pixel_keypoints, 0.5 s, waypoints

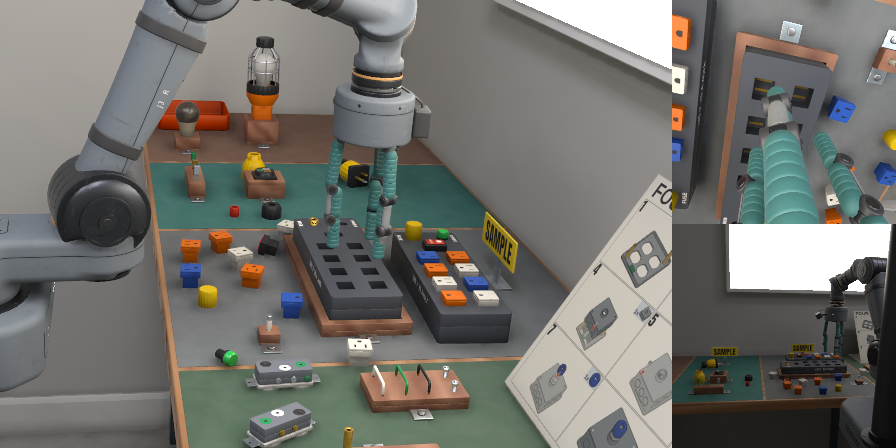R 33 18 1389, -9 93 36, -39 30 -87, 57. Base. Camera 1425, 7 -94 -34

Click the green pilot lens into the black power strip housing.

R490411449497542437464549466 B500500500
